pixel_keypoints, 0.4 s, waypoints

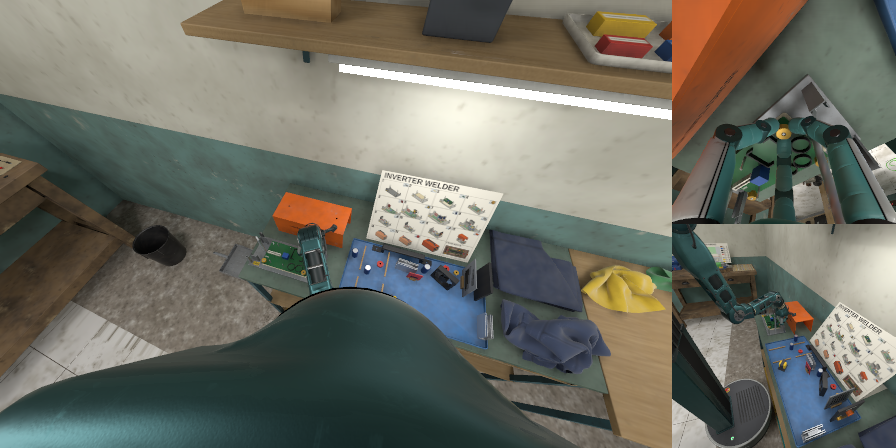R -98 116 897, -9 58 81, -1 81 -58, 16, tips 0 -16 152, 13 8 153, -15 9 153. Base. Camera 859, 0 -54 -84

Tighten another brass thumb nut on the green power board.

R475520496475539494473545505t500500499i499499498m502499498 B500500500
